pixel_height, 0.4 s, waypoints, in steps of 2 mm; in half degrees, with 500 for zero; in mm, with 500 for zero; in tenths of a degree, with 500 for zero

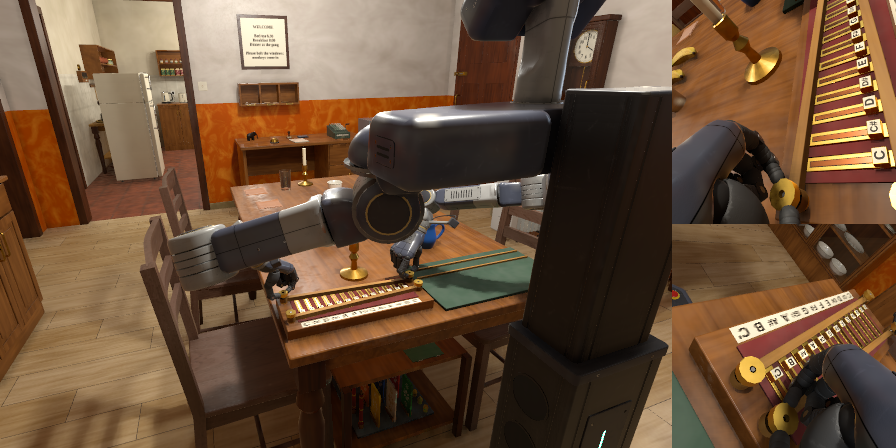R 210 565 1009, 1 100 0, -68 1 -73, 10, tips 17 28 107, 18 63 108, 7 43 69, -9 40 61, -21 40 55. L -155 565 907, 0 100 0, -66 -1 -75, 10, tips 18 -28 107, 18 -63 108, 7 -43 69, -9 -40 61, -20 -40 55. Base. Camera 1375, -1 36 93, 100 1 0

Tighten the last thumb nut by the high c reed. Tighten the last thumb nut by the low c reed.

R408275405500583500490t501506497i501493497m500500496r500501496l500501497 L283295405500579500490t499494497i501508496m500500495r499499497l500500497 B500500500
